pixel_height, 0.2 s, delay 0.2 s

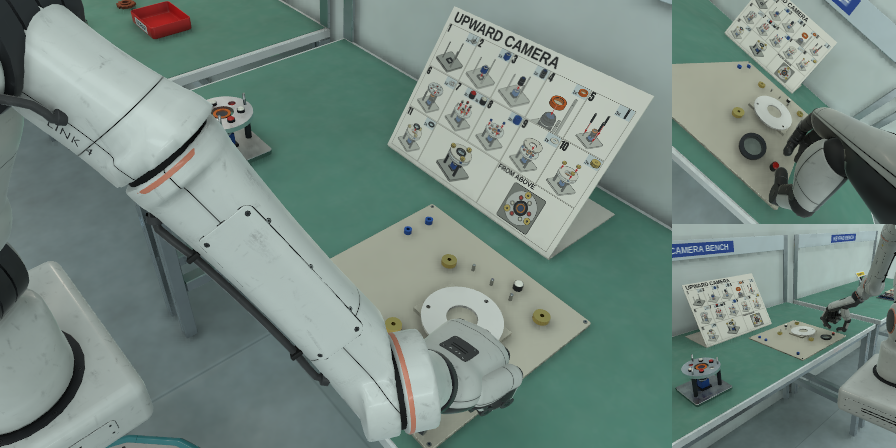R 141 698 414, 6 100 6, 69 -9 72, 12, tips 25 43 155, 25 91 156, 9 61 105, -14 57 94, -30 56 85. Camera 720, 0 68 73, 100 0 0

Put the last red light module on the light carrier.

R440401015499499500500t500499500i501500500m500500500r500500500l500500500
